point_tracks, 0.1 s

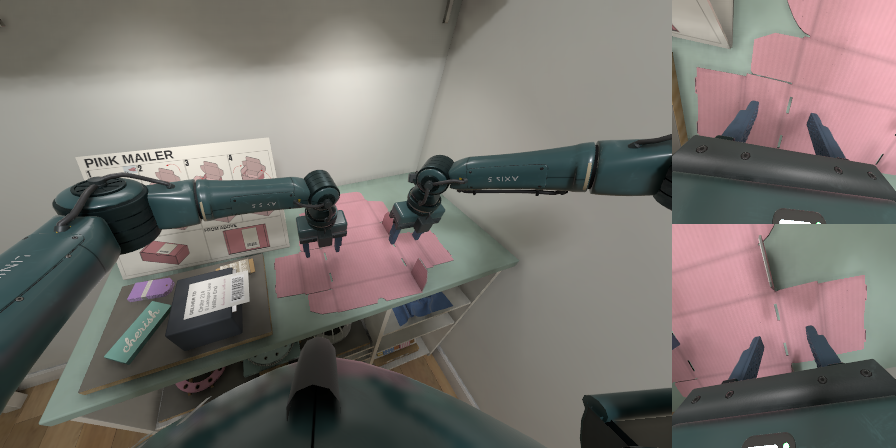R 184 35 601, -6 63 78, 97 -15 19, 60. L -36 68 593, -3 64 77, 97 -16 17, 69. Base. Camera 494, 0 -73 -68
0: (419.2, 205.1, 0.507)
1: (389.8, 238.4, 0.593)
2: (416.9, 233.6, 0.608)
10: (320.5, 219.0, 0.500)
11: (337.6, 245.5, 0.601)
12: (304.7, 251.6, 0.585)
base: (0.000, 0.000, 0.000)

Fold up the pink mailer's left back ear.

0: (412.7, 214.1, 0.533)
1: (385.9, 244.3, 0.620)
2: (412.0, 239.2, 0.635)
10: (310.5, 204.3, 0.522)
11: (333.8, 233.7, 0.617)
12: (294.1, 241.3, 0.600)
